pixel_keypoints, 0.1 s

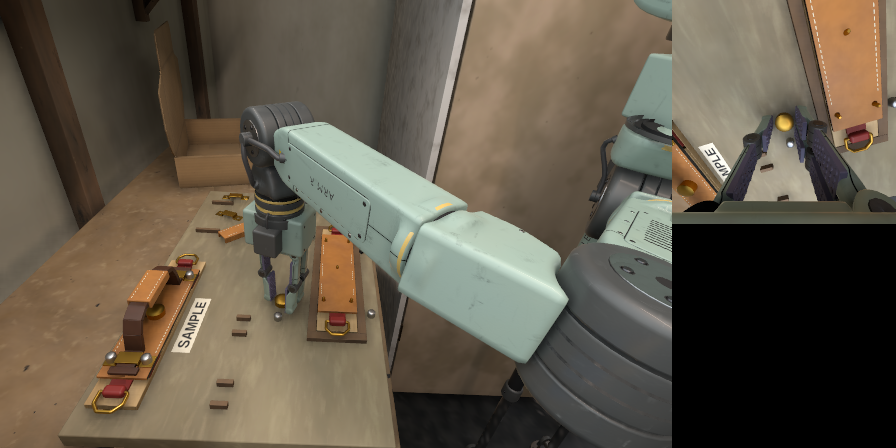R -81 103 562, -6 84 53, 94 22 -25, 28. Base. Camera 436, 6 -84 -53

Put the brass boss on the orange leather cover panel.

R444500500440597493452602506
